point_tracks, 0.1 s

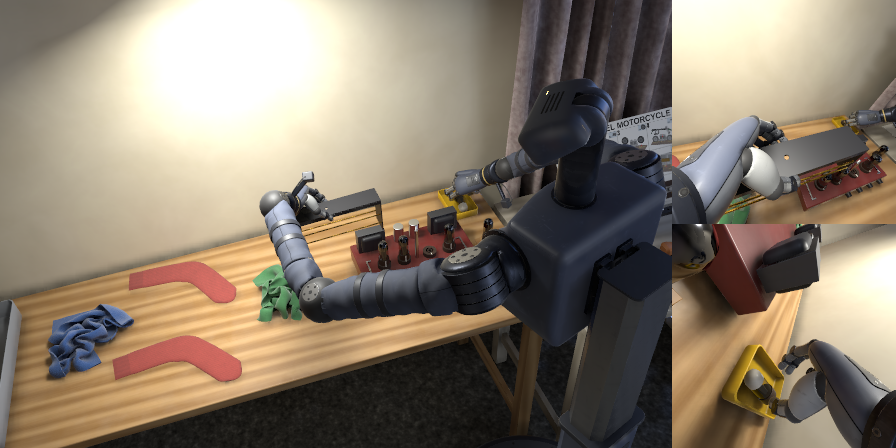R 409 -96 2162, -2 21 98, -99 14 -6, 43, tips 14 18 124, 23 76 125, 7 76 125, -10 40 65, -22 40 58. L -27 -38 1766, 70 41 58, 26 62 -74, 49, tips 15 -15 124, 21 -80 125, 4 -78 126, -12 -74 122, -27 -77 109. Base. Camera 1455, -11 -75 -66
0: (468.3, 183.6, 2.045)
1: (469.7, 192.3, 2.164)
2: (450.7, 195.0, 2.160)
3: (0.014, 0.018, 0.124)
4: (0.023, 0.076, 0.125)
5: (0.007, 0.076, 0.125)
6: (-0.010, 0.040, 0.065)
7: (-0.022, 0.040, 0.058)
10: (291.8, 188.7, 1.696)
11: (328.0, 216.6, 1.740)
12: (321.7, 201.1, 1.791)
13: (0.015, -0.015, 0.124)
14: (0.021, -0.080, 0.125)
15: (0.004, -0.078, 0.126)
16: (-0.012, -0.074, 0.122)
17: (-0.027, -0.077, 0.109)
base: (0.000, 0.000, 0.000)

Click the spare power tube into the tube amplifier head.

0: (463.9, 171.9, 2.034)
1: (465.5, 185.1, 2.151)
2: (445.1, 185.5, 2.147)
3: (0.015, 0.016, 0.124)
4: (0.023, 0.078, 0.125)
5: (0.006, 0.078, 0.125)
6: (-0.010, 0.040, 0.066)
7: (-0.022, 0.040, 0.059)
10: (291.4, 188.6, 1.695)
11: (327.0, 214.8, 1.745)
12: (322.1, 202.6, 1.785)
13: (0.017, -0.044, 0.118)
14: (0.021, -0.064, 0.123)
15: (0.004, -0.070, 0.124)
17: (-0.028, -0.075, 0.110)
